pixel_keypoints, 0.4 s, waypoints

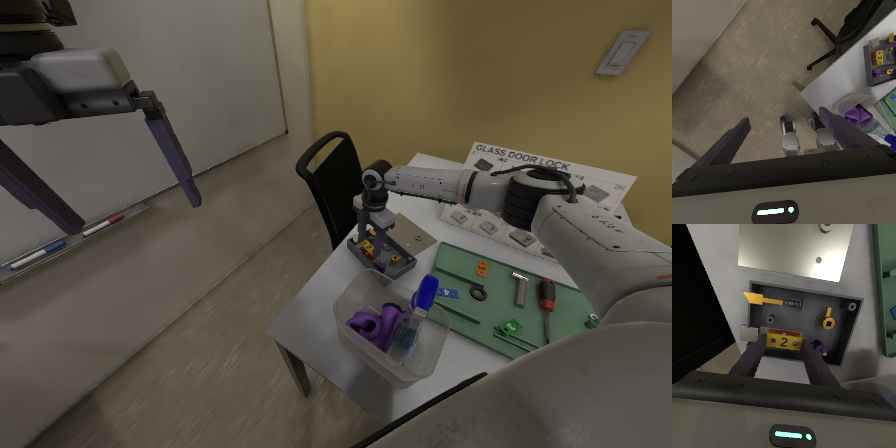R 106 70 723, 2 73 69, 55 57 -61, 63. L -266 -21 299, 0 73 68, 92 -27 29, 128. Base. Head -23 43. Camera 596, 0 -73 -68

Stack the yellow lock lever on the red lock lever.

R535493510525523505539544514 L226331500
